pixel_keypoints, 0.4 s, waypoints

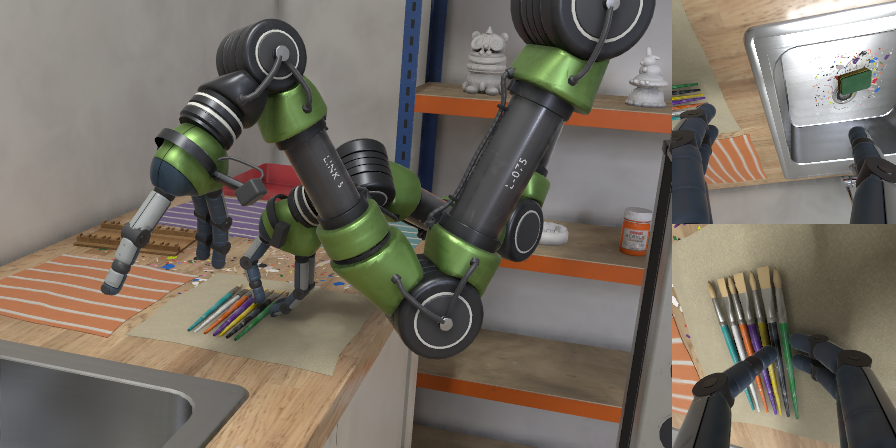R -93 104 1093, -29 87 41, 88 41 -24, 13, tips 0 -15 145, 12 14 147, -12 15 146. L -176 43 813, -29 90 33, -50 15 -85, 126, tips 0 75 145, 12 -74 147, -12 -74 147. Base. Camera 1330, 5 -96 -27

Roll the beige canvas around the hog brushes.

R456493499422596499444613498t500499500i500502500m500501500 L357394499280575498376535499 B500500500
